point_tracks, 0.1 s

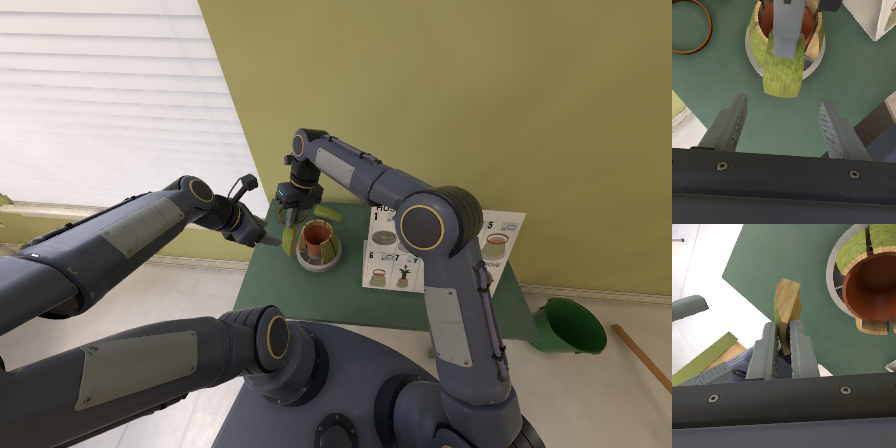R -120 -4 624, -31 75 58, 75 -19 64, 10. L -173 22 581, 37 28 89, 64 62 -46, 63. Base. Camera 736, 0 -61 -80
0: (301.3, 184.8, 0.554)
1: (287.1, 222.5, 0.614)
2: (296.5, 220.4, 0.633)
10: (231.9, 217.8, 0.474)
11: (276.3, 242.1, 0.562)
12: (260.3, 221.7, 0.600)
base: (0.000, 0.000, 0.000)

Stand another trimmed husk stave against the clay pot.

0: (293.4, 197.4, 0.568)
1: (288.6, 230.3, 0.647)
2: (295.0, 228.0, 0.657)
10: (226.0, 207.0, 0.481)
11: (267.1, 236.8, 0.567)
12: (251.8, 217.0, 0.606)
